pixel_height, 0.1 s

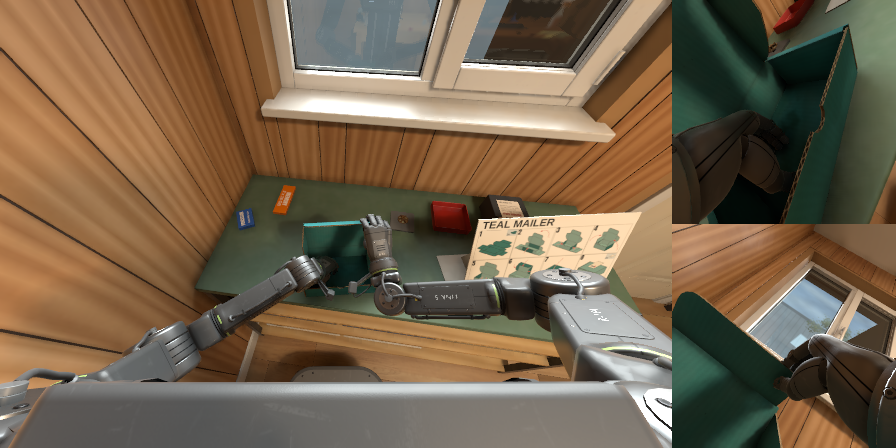R 75 494 361, -14 44 89, -8 -90 43, 0, tips 12 37 103, 18 47 105, 3 46 105, -11 46 103, -23 44 92. L -25 704 300, -3 100 -5, -53 -6 -85, 40, tips 12 -13 104, 17 -66 106, 3 -66 105, -11 -66 102, -23 -67 91. Base. Head 0 54. Camera 721, 0 81 59, 100 0 0

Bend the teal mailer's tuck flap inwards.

R363228203521500504500t503527485i498483492m501491496r502490495l500500500 L327279006497500502501t500500500i501499501m499500501l500500500 E500500
